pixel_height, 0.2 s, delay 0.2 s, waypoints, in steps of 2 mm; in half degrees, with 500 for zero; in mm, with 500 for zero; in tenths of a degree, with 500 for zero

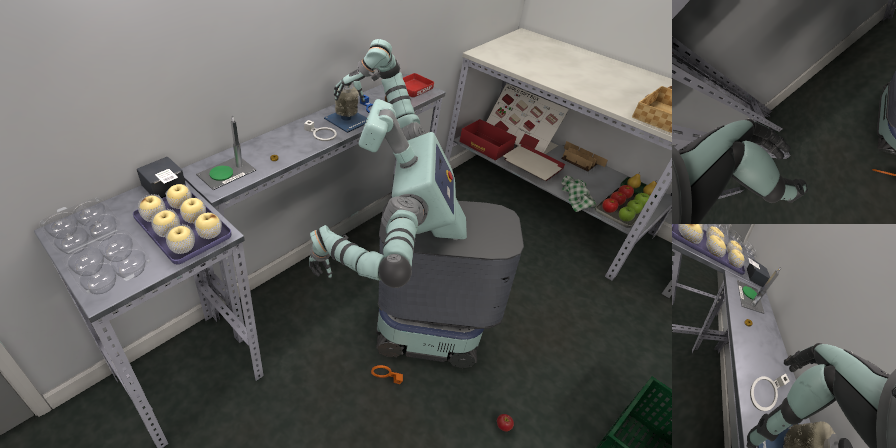R 63 887 1673, 1 100 0, -99 0 17, 81, tips 13 -10 103, 18 89 104, 3 90 105. L -23 1278 1155, 34 92 -20, 68 -38 -63, 39, tips 13 -14 104, 18 -66 105, 4 -65 105. Base. Camera 1947, 1 67 74, 100 -1 0

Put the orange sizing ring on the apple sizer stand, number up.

R349098530500500500500 L330286301499466501501t500501501i500500500m500499501 B500500500
